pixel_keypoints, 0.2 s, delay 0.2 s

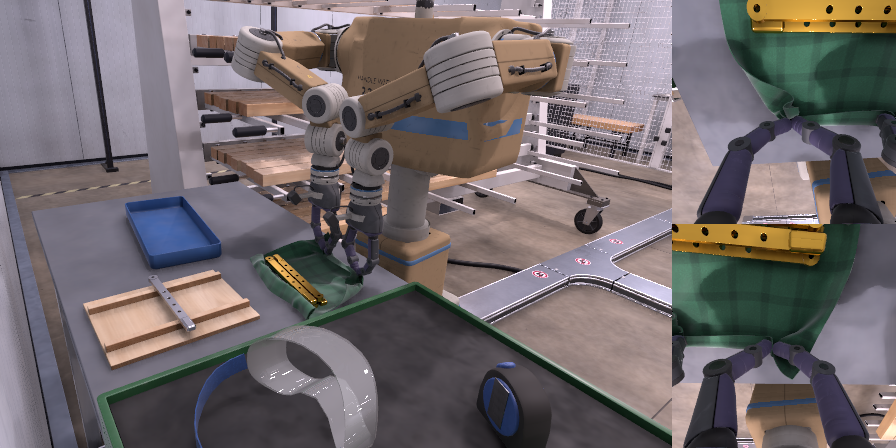R -29 46 1017, -3 93 38, -56 -33 76, 0, tips 0 -21 145, 0 -5 142. L 48 93 911, -4 92 38, -56 -34 75, 0, tips 0 16 145, 0 2 142. Base. Camera 459, 5 -93 -37

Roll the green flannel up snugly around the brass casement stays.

R491460511492538511488533511t500524490i500475481 L531493511524573511530579511t500478490i500523484 B500500500
